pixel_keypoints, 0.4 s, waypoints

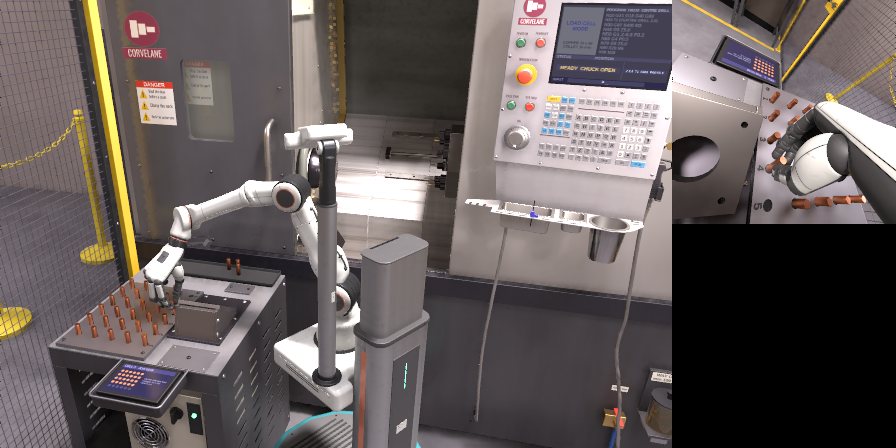R -560 265 1771, 3 88 47, -61 39 -69, 5, tips 22 53 176, 34 80 178, 9 79 178, -14 61 79, -31 60 72. Base. Camera 1863, 1 -92 -40

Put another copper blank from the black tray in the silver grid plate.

R331572503338616499334618503t501512497i498493498m500494498r500500500l500500500 B500500500
